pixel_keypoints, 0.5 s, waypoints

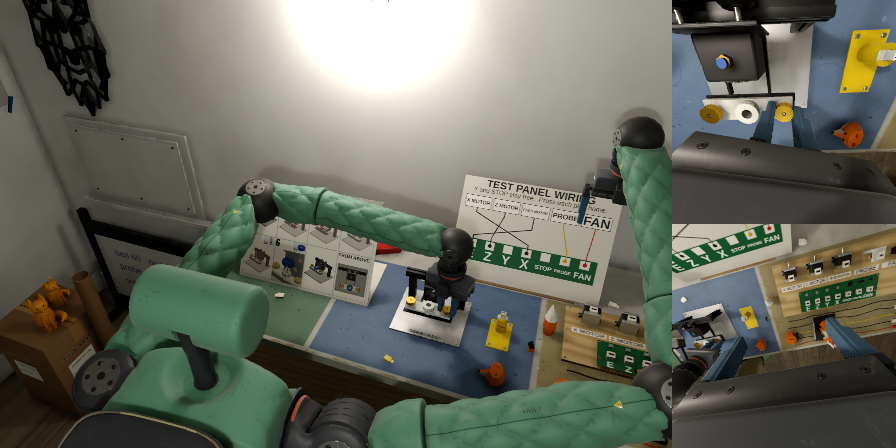R 610 -3 1153, 5 80 60, 92 20 -34, 110. L 286 219 1337, 5 80 60, 79 34 -51, 24. Base. Camera 1078, -5 -80 -60

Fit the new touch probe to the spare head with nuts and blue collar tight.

R786428500 L613574500610632498610618501 B500500500
